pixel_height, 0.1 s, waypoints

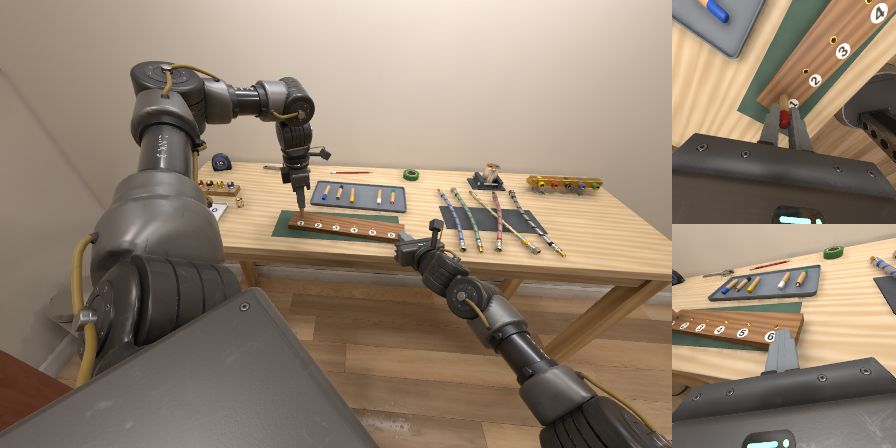R 188 502 536, -20 33 92, 98 0 21, 0. L -104 450 630, 0 100 0, 26 0 -97, 13. Camera 535, 0 65 76, 100 0 0

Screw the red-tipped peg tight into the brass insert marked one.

R401237026499500499500 L300201084500604500496
